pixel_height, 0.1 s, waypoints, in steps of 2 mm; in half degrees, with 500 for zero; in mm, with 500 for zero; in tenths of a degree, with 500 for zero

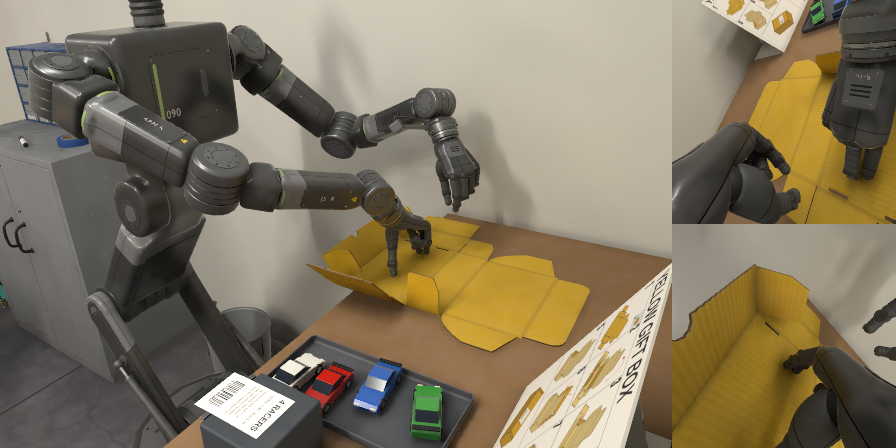R 130 576 1053, 14 99 -9, 62 -2 78, 96, tips 15 -12 122, 23 105 124, 6 109 125, -10 40 67, -21 39 60. L 231 468 1108, 6 99 8, -28 -6 96, 9, tips 15 -30 125, 15 -64 126, 6 -44 74, -10 -40 66, -21 -39 60. Base. Camera 1390, -2 41 91, 100 5 0

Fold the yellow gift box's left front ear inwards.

R406263402500502501493t502504501i501501501m499498501r500500500l500500500 L455204459498513498499t500500499i500500500m500501500r499500500l501500500 B500500500
